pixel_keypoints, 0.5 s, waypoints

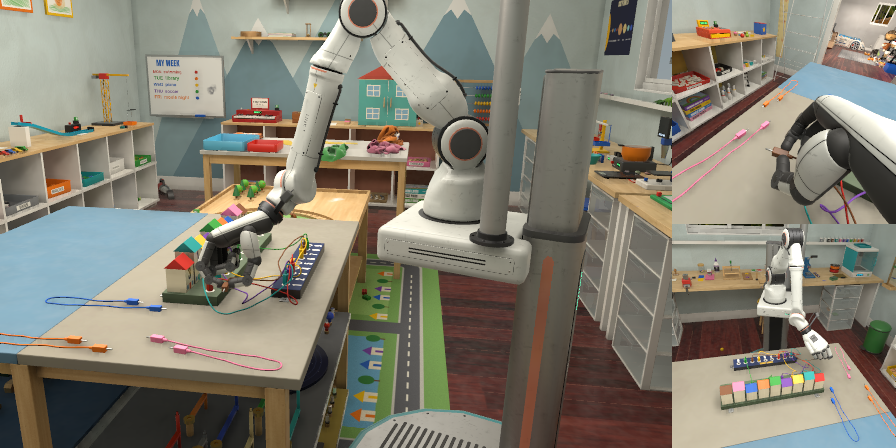R -246 146 1263, -7 98 -20, -99 -9 -6, 0, tips 24 51 154, 26 80 157, 9 61 92, -14 58 82, -30 58 74. Base. Camera 1338, 2 -96 -28

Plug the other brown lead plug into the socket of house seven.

R394425496391504515382503513t502510495i502489494m500502498r500502498l500501498 B500500500
